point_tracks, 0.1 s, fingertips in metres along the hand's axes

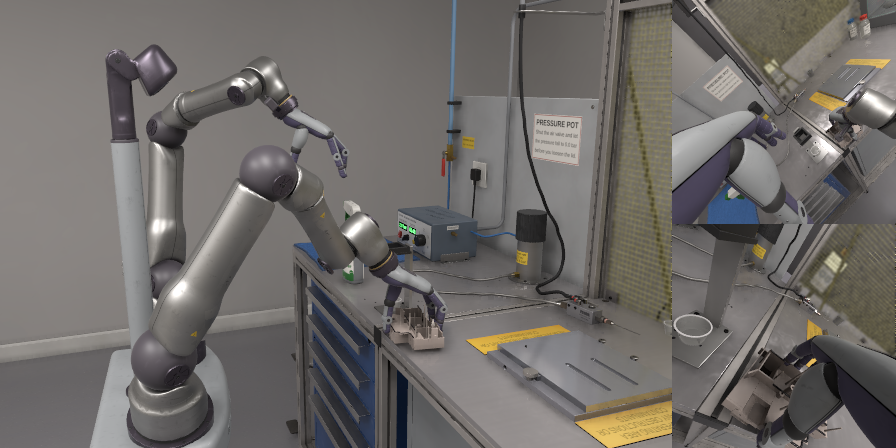R 164 221 1316, 2 97 23, 98 -6 18, 92, tips 17 -2 137, 28 107 138, 5 106 138, -17 105 134. L -46 -120 1389, 2 97 23, -99 4 -12, 106, tips 17 12 136, 28 -115 137, 5 -116 138, -18 -116 134. Camera 1443, -1 -97 -23
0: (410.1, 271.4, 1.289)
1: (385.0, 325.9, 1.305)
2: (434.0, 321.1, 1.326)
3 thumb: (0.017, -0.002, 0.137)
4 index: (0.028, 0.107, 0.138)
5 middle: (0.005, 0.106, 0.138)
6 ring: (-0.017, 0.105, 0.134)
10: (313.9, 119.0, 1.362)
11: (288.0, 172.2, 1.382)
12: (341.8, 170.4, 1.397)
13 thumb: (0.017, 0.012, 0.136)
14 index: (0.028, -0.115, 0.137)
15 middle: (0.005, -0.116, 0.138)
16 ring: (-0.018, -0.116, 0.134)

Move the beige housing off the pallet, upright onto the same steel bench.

0: (413.0, 268.2, 1.288)
1: (391.7, 323.0, 1.304)
2: (433.5, 317.7, 1.327)
3 thumb: (0.016, 0.016, 0.138)
4 index: (0.027, 0.098, 0.140)
5 middle: (0.005, 0.099, 0.138)
6 ring: (-0.017, 0.102, 0.134)
10: (313.9, 119.0, 1.362)
11: (288.1, 172.2, 1.382)
12: (341.9, 170.4, 1.397)
